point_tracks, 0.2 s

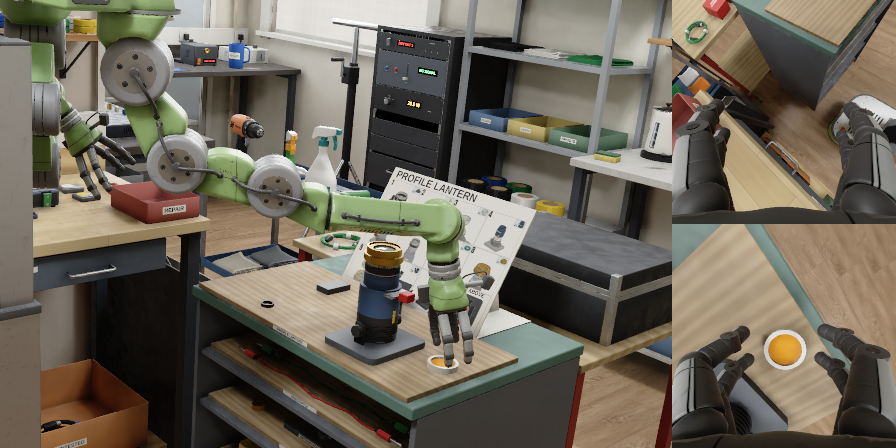R 219 234 1726, 12 94 31, 13 29 -95, 74, tips 18 -45 147, 18 45 147, -18 45 147, -18 -45 147. L -527 -112 2163, 57 77 30, -17 47 -87, 126, tips 18 74 147, 18 -74 147, -18 -74 147, -18 74 147. Base. Camera 744, 8 -96 -28
0: (445.3, 288.4, 1.689)
1: (444.7, 336.5, 1.771)
2: (457.2, 357.5, 1.681)
3: (0.018, -0.045, 0.147)
4: (0.018, 0.045, 0.147)
5: (-0.018, 0.045, 0.147)
6: (-0.018, -0.045, 0.147)
10: (80.1, 135.5, 2.127)
11: (100.7, 189.1, 2.099)
12: (124.4, 163.1, 2.226)
13: (0.018, 0.074, 0.147)
14: (0.018, -0.074, 0.147)
15: (-0.018, -0.074, 0.147)
16: (-0.018, 0.074, 0.147)
base: (0.000, 0.000, 0.000)

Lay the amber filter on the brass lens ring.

0: (445.5, 296.5, 1.694)
1: (445.0, 344.0, 1.776)
2: (457.6, 365.5, 1.686)
4: (0.018, 0.046, 0.147)
5: (-0.018, 0.046, 0.147)
10: (80.1, 135.5, 2.127)
11: (100.8, 189.1, 2.099)
12: (124.4, 163.2, 2.226)
